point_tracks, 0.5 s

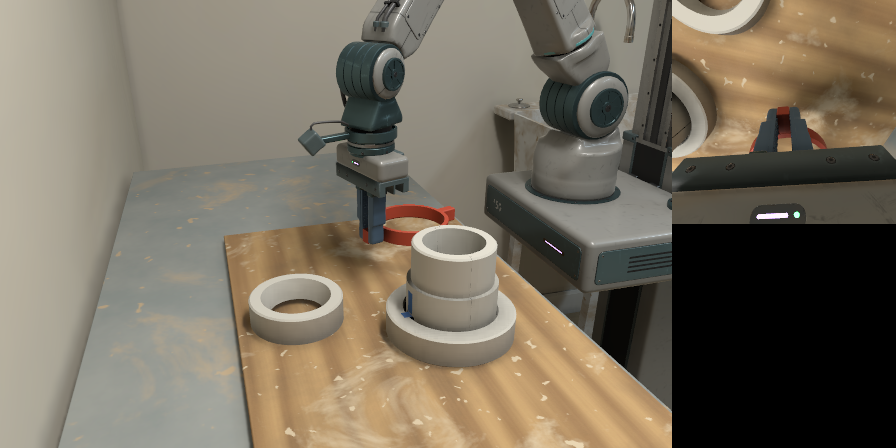R 50 11 843, 3 92 40, -50 -33 80, 13. Base. Camera 416, -3 -92 -39
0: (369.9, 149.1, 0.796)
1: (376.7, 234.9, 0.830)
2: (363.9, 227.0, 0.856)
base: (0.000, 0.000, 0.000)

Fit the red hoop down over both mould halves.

0: (407.7, 98.8, 0.681)
1: (413.2, 197.9, 0.724)
2: (398.4, 195.2, 0.734)
